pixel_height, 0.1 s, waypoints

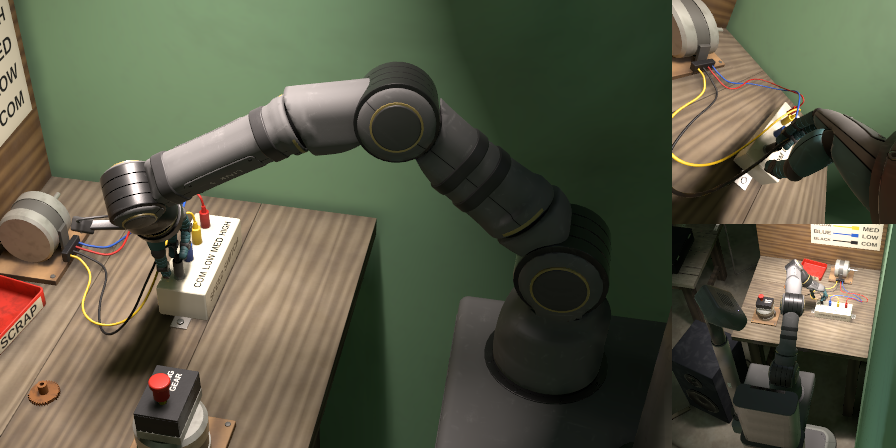R -221 866 1019, 0 100 0, 21 0 98, 27, tips 13 20 105, 18 59 105, 4 59 105. Base. Camera 960, 0 62 78, 100 0 0

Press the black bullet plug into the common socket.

R172265084500500500499t500500500i500500500m500500500 B500500500
